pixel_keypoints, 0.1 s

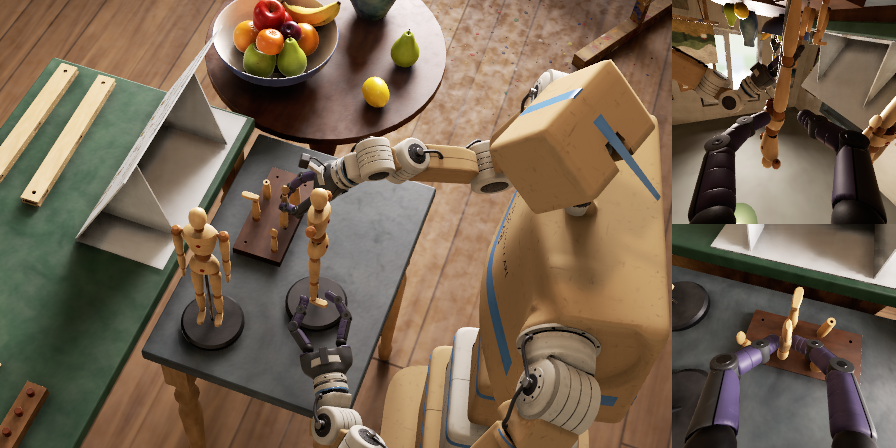R -100 -45 1983, -74 32 60, 11 -81 57, 8, tips 0 -12 145, 0 13 146. L -34 140 1802, -15 -88 45, -98 20 6, 29, tips 0 23 146, 0 -22 147. Base. Camera 2464, 3 -57 -82

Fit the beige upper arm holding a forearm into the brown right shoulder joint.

R505434500455470494456458492t500513494i500479490 L494706496468621499495606492t500500500i500499500 B500500500
